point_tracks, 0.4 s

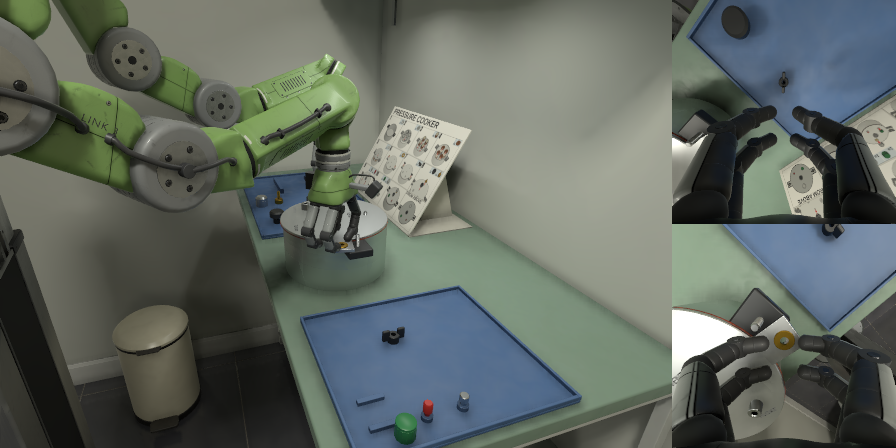R -5 39 763, 0 91 41, -47 36 -81, 27, tips 18 -22 130, 18 22 130, -18 22 131, -18 -22 130. L -18 -131 1098, 1 91 41, 42 -37 83, 16, tips 19 16 146, 18 -16 146, -18 -16 146, -18 15 147. Base. Camera 465, -1 -91 -41
0: (332.1, 182.3, 0.714)
1: (338.3, 239.0, 0.782)
2: (326.2, 249.4, 0.744)
3: (0.018, -0.022, 0.130)
4: (0.018, 0.022, 0.130)
5: (-0.018, 0.022, 0.131)
6: (-0.018, -0.022, 0.130)
10: (327.8, 128.6, 1.049)
11: (331.3, 172.1, 1.113)
12: (325.4, 175.8, 1.083)
13: (0.019, 0.016, 0.146)
14: (0.018, -0.016, 0.146)
15: (-0.018, -0.016, 0.146)
16: (-0.018, 0.015, 0.147)
base: (0.000, 0.000, 0.000)

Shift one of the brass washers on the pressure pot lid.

0: (332.1, 183.7, 0.714)
1: (336.8, 241.5, 0.778)
2: (327.5, 249.4, 0.748)
3: (0.018, -0.016, 0.131)
4: (0.018, 0.015, 0.131)
5: (-0.018, 0.015, 0.131)
6: (-0.018, -0.017, 0.131)
10: (328.0, 128.7, 1.050)
11: (331.4, 172.1, 1.113)
12: (325.5, 175.8, 1.084)
